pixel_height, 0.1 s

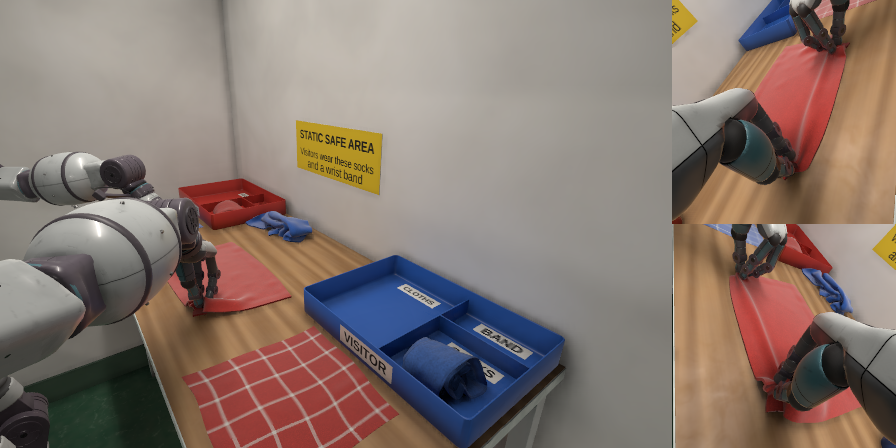R -300 446 706, 0 100 1, 8 -1 100, 0, tips 21 45 154, 29 63 155, 5 61 154. L -456 446 921, 0 100 0, -99 0 16, 0, tips 19 -45 154, 31 -62 155, 5 -62 155. Base. Camera 477, 0 36 93, 100 -1 0

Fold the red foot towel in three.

R200295028500495500500t504534485i500476489m502491495 L171254026500500500500t506463484i497523490m502511494 B500500500
